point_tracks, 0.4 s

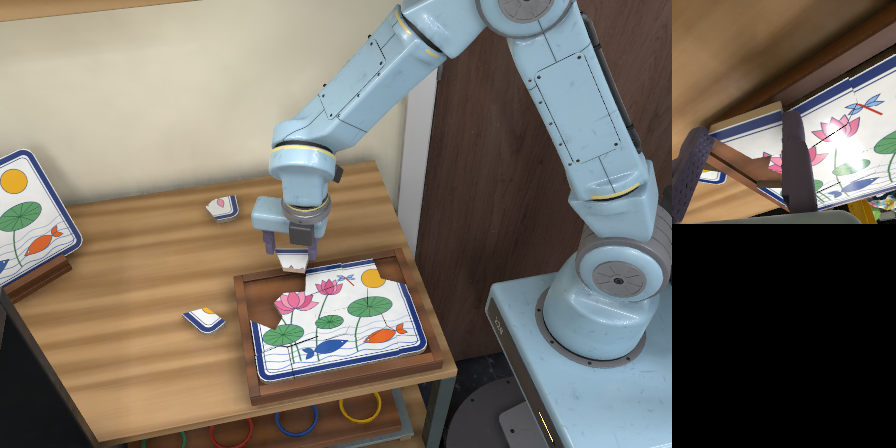R -41 41 972, 0 69 73, 98 13 -13, 54. Base. Camera 1648, -1 -69 -73
0: (304.7, 192.7, 0.885)
1: (284.1, 246.5, 0.977)
2: (331.6, 253.3, 0.967)
base: (0.000, 0.000, 0.000)

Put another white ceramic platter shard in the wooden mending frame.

0: (299.2, 207.3, 0.876)
1: (280.0, 263.8, 0.963)
2: (325.9, 263.1, 0.964)
